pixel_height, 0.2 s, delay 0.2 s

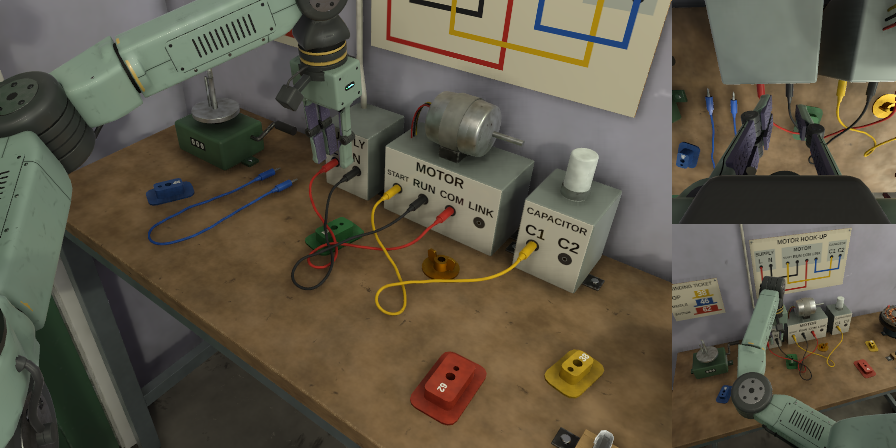R -13 447 762, 7 99 8, 75 0 -66, 30. Base. Camera 549, -2 61 79, 100 3 0

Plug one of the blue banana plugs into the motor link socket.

R287141101500511500500 B500500500
